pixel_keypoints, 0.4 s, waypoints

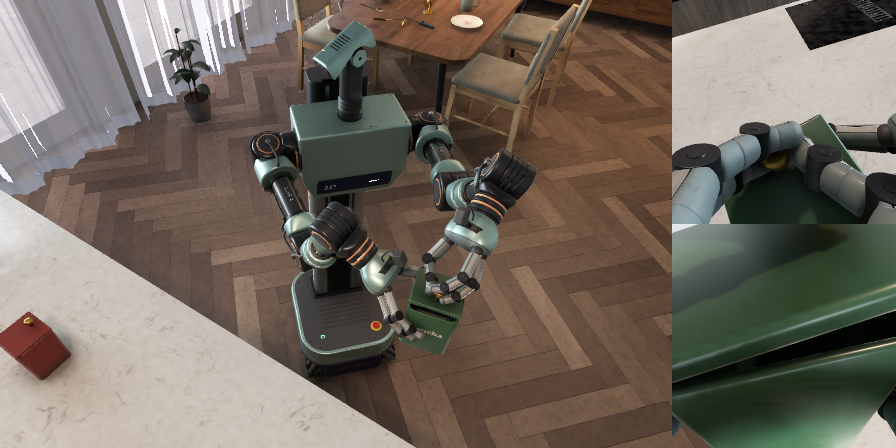R 167 164 859, 73 68 6, -53 62 -59, 87, tips 0 -52 147, 12 52 148, -12 53 147. L 171 112 772, -54 84 -8, -67 -37 65, 0, tips 0 10 144, 12 3 142, -12 -14 146. Camera 1073, 0 -68 -73

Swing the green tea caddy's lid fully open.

R541565500597603494577656505t500523498i500493501m500482500 L638488521600569495609575493t500482491i500505497m500518493
